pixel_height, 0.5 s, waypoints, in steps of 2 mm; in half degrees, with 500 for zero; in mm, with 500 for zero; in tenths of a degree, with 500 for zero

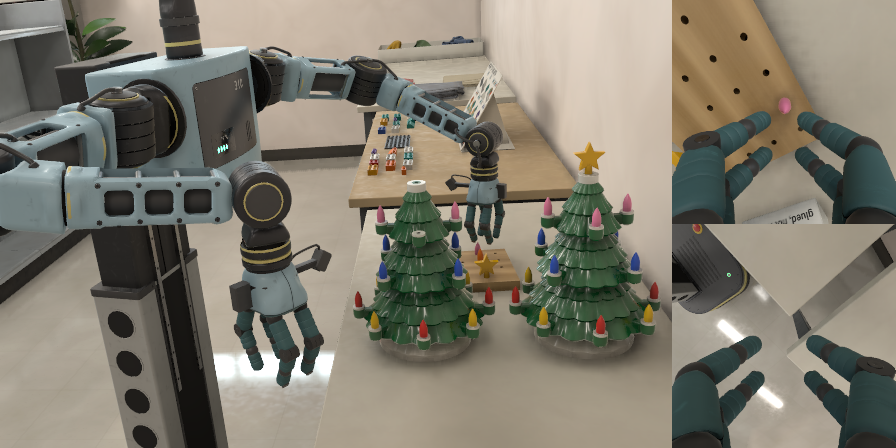R -108 443 751, 0 100 0, 66 0 -75, 38, tips 18 -27 131, 19 27 131, -19 27 131, -19 -27 131. L 290 571 1460, 0 100 0, 56 0 83, 22, tips 19 19 131, 19 -19 131, -19 -19 131, -19 18 131. Base. Camera 1406, -3 33 94, 100 9 0

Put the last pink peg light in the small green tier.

R280361482500500500501t500499499i500500500m500500500r500500500 L485247401500500500499t500500500i500500500m500501500r500500500 B500500500
